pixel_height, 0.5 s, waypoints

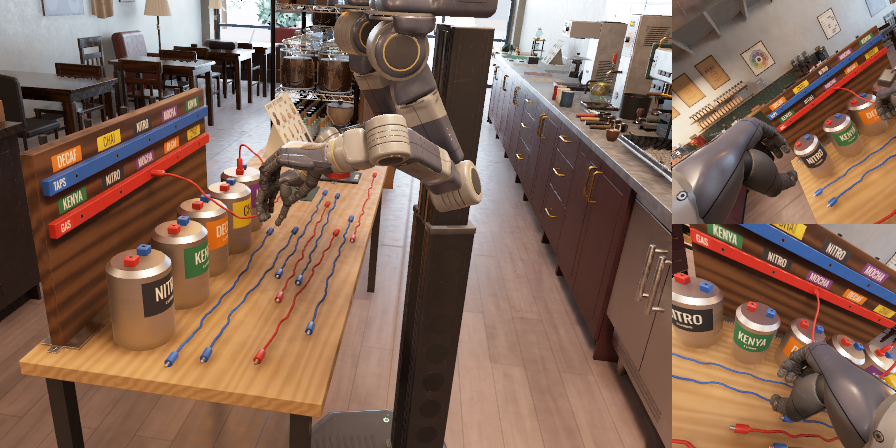R -139 522 1312, -17 97 -19, -91 -8 40, 27, tips 15 26 124, 21 67 125, 4 68 126, -12 68 121, -28 70 109. L -80 339 992, -41 88 26, 82 48 -31, 26, tips 15 -26 125, 21 -67 125, 4 -68 125, -12 -68 121, -28 -70 109. Base. Camera 734, 2 37 93, 100 -4 0

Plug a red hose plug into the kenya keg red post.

R279281049517472493500t500502500i500499500m500498500r500499500l500499500 L283190395500500500501t500501500i500500500m500500499r500500500l500499500 B500500500
